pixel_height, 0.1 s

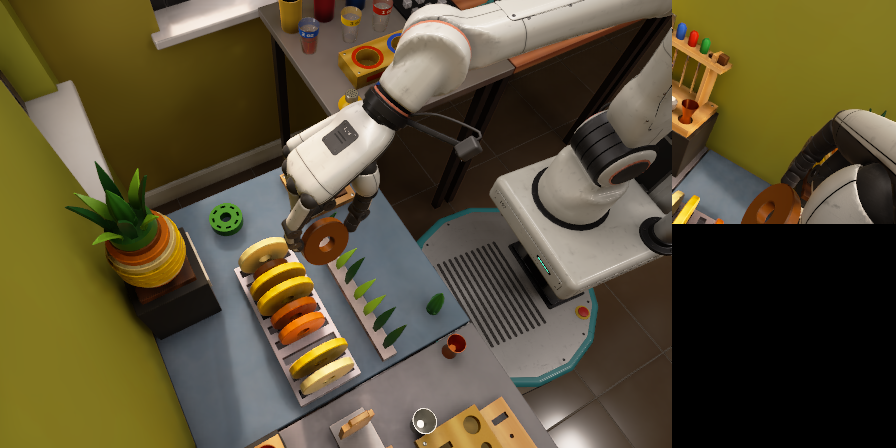R 6 646 339, -7 98 -16, -87 -14 -47, 44, tips 22 22 177, 21 111 178, 9 63 89, -14 61 79, -31 60 72. Base. Camera 982, 3 88 48, 100 -4 0

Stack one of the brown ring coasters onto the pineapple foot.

R323202341485498489485t501520497i502480497m500499500r499500500l501499500 B500500500
